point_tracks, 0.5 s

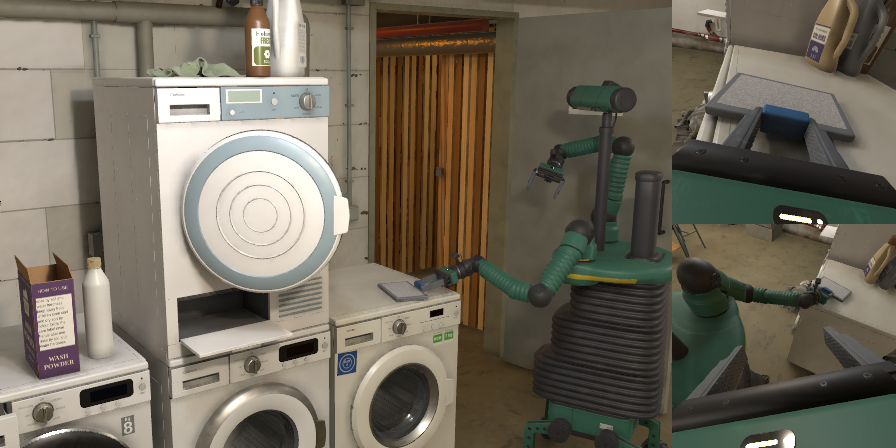R 905 -145 3203, -48 71 -52, -88 -35 33, 110. L 341 252 2935, -92 34 -20, -27 -18 94, 59. Base. Camera 851, 0 -98 -20
0: (549.6, 171.7, 3.265)
1: (555.0, 195.1, 3.181)
2: (526.4, 185.1, 3.224)
10: (445.9, 274.9, 2.959)
11: (415.8, 282.8, 2.973)
12: (423.3, 288.0, 2.898)
base: (0.000, 0.000, 0.000)

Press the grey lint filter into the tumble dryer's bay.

0: (549.6, 171.8, 3.265)
1: (554.9, 195.2, 3.181)
2: (526.4, 185.1, 3.224)
10: (446.9, 261.6, 2.941)
11: (416.9, 269.7, 2.954)
12: (423.0, 274.0, 2.888)
